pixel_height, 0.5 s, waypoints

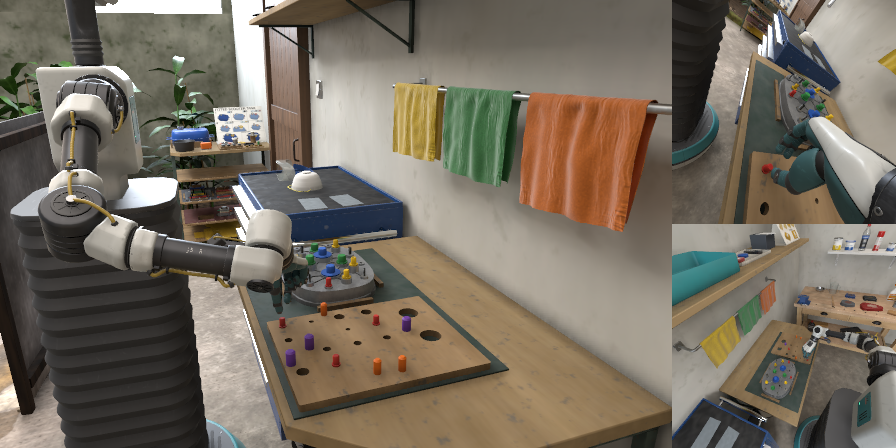R -121 461 916, 1 100 7, 11 -7 99, 21, tips 15 29 125, 24 65 125, 6 65 125, -9 40 66, -21 39 59. Base. Camera 535, -1 31 95, 100 2 0

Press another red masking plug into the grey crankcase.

R280305067500500500501t500499500i500501500m500500500r500500500l500500500 B499500500
